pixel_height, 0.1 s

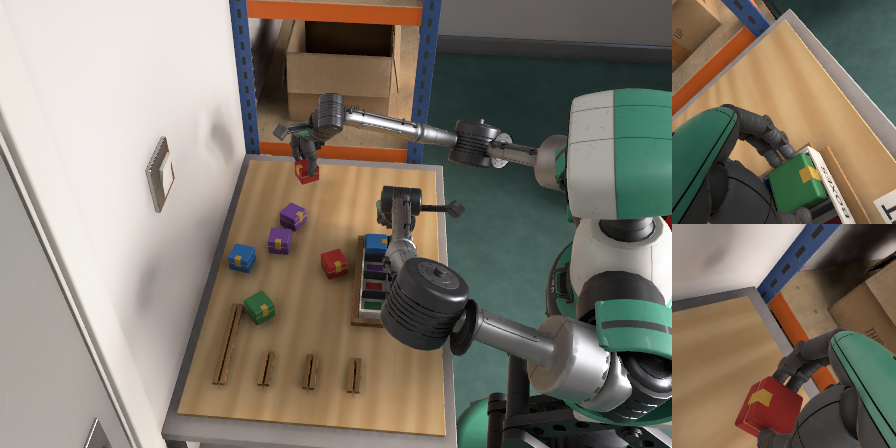R -60 920 1144, 1 100 -1, -43 1 90, 40, tips 15 19 124, 24 73 125, 6 73 125, -10 41 56, -22 41 51. L 143 961 945, -1 100 -3, -9 -3 -100, 44, tips 15 -16 124, 24 -75 125, 7 -76 125, -10 -43 56, -22 -42 51. Base. Camera 1016, 1 70 72, 100 -1 0

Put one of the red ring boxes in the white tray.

R310168100500475500485t500512498i499493499m499493498r500501499l500500500 L397235071500498500513t500507500i500492500m500492500r500501502l500501502 B500500500
